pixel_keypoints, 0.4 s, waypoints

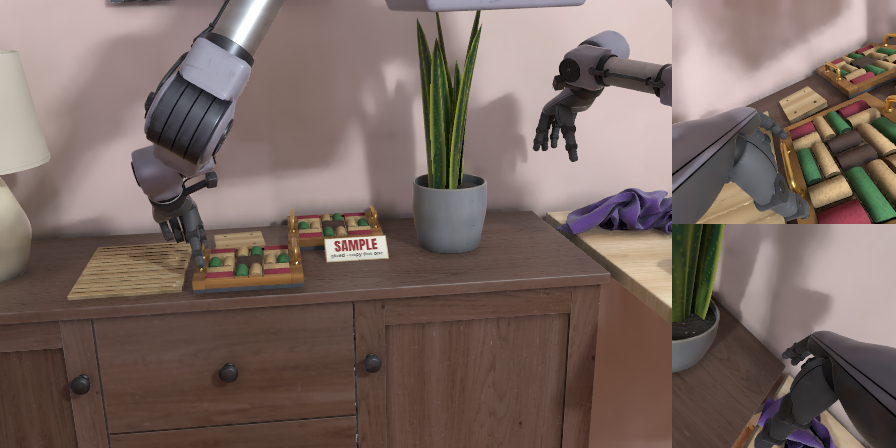R 444 -149 1508, 2 96 29, -28 -27 92, 96, tips 15 -12 123, 26 105 124, 5 106 125, -16 106 122, -40 102 103. L -254 52 1394, 24 91 33, 19 29 -94, 59, tips 15 4 124, 25 -96 126, 5 -44 74, -11 -40 66, -27 -37 60. Base. Camera 499, -3 -96 -29

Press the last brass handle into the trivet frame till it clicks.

R722299500734397500703381500 L344456501364555503363536499t500495500i500504500m500500500r500500500l500500500 B500500500
